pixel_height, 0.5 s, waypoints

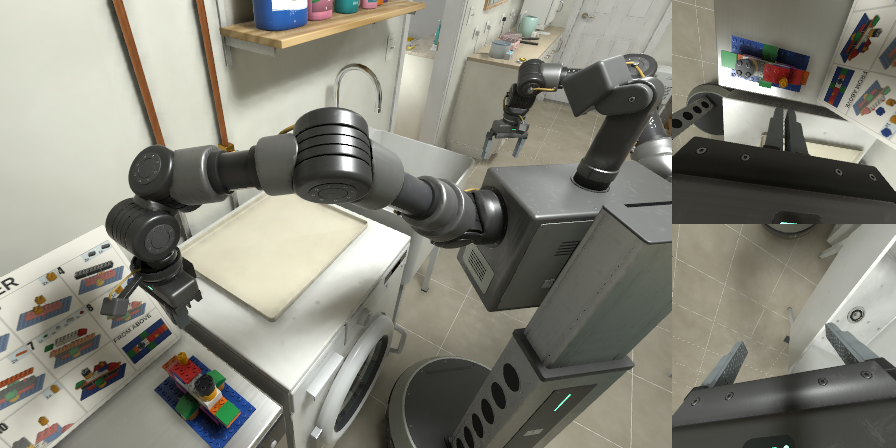R 609 591 1140, 0 100 0, -99 0 -15, 110. L -258 538 380, 0 100 0, -82 0 58, 5. Base. Camera 733, 2 63 77, 100 -3 0

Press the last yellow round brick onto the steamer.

R499153142 L199280219501500500576 B500500500
